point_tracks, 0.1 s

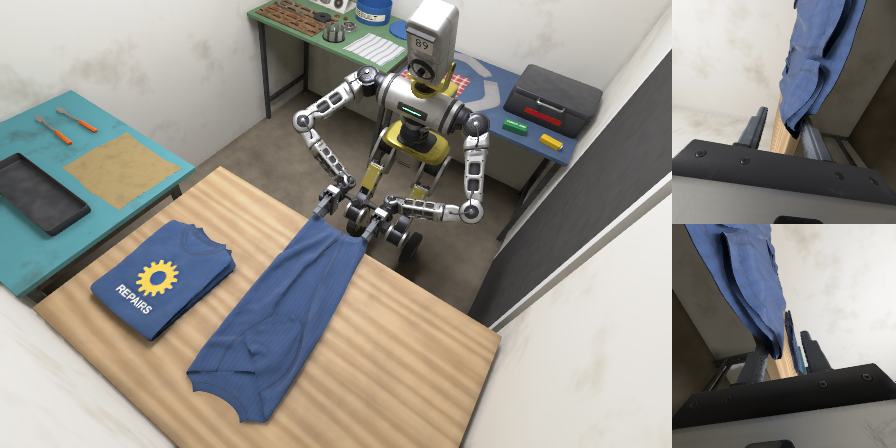R -72 -29 1316, -55 64 -54, 8 -60 -80, 46. L 99 58 1269, -56 64 -53, -8 60 80, 46. Base. Camera 1841, 8 -59 -80
0: (333.4, 195.4, 1.380)
1: (315.0, 220.4, 1.342)
2: (315.7, 209.4, 1.290)
10: (379.6, 218.0, 1.332)
11: (361.8, 244.5, 1.295)
12: (364.4, 234.2, 1.242)
base: (0.000, 0.000, 0.000)

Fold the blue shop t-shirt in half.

0: (333.5, 195.2, 1.379)
1: (315.0, 220.1, 1.341)
2: (315.8, 209.1, 1.289)
10: (379.7, 217.8, 1.331)
11: (362.0, 244.3, 1.294)
12: (364.6, 234.0, 1.241)
